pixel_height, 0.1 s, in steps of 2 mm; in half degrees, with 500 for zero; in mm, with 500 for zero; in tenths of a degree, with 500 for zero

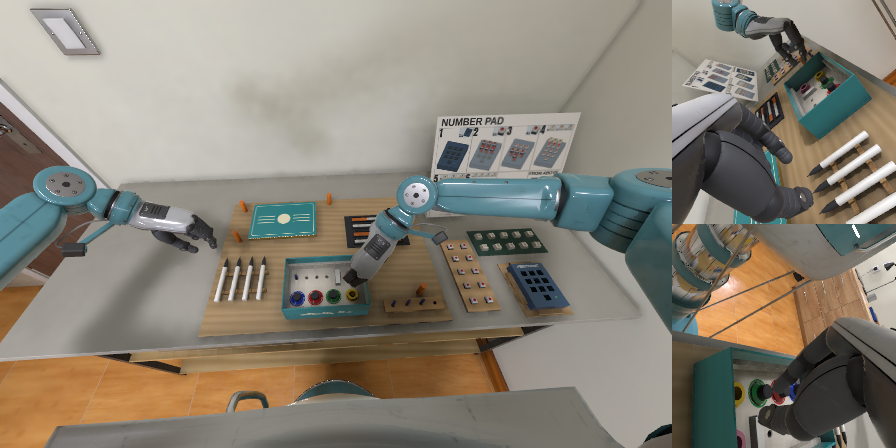R 48 481 236, -22 97 13, -63 -4 -77, 8, tips 15 31 125, 15 63 126, 6 43 74. L -298 439 286, 20 98 3, -97 20 -13, 17, tips 15 -25 125, 15 -70 125, 6 -43 74. Base. Camera 1392, 0 78 62, 100 0 0

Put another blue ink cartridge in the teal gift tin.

R381279455494505492501t500500500i500500500m500500499 L201245476500500500501t500500499i500500500m500500500
